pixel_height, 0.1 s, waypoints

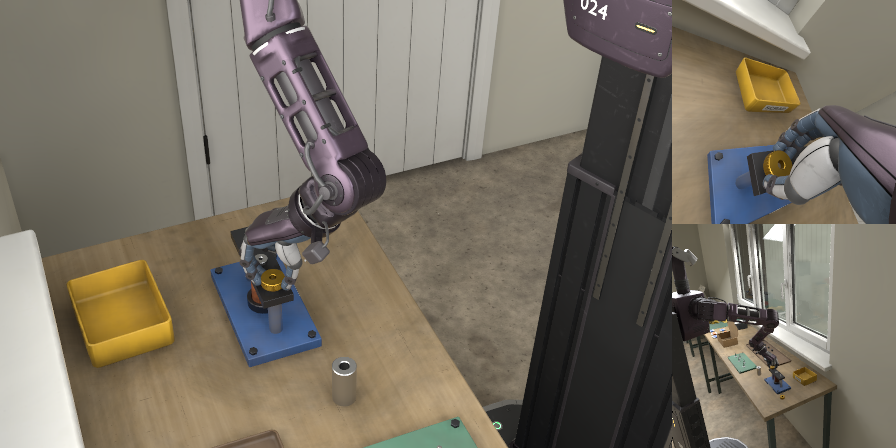R -81 829 855, 0 100 0, -92 0 40, 23, tips 13 22 104, 20 57 105, 5 59 105, -8 34 54, -18 33 49. Base. Camera 939, 0 65 76, 100 0 0

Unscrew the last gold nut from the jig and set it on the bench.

R272278110500444500484t502525492i498487497m499485495r500500497l501500498 B500500500
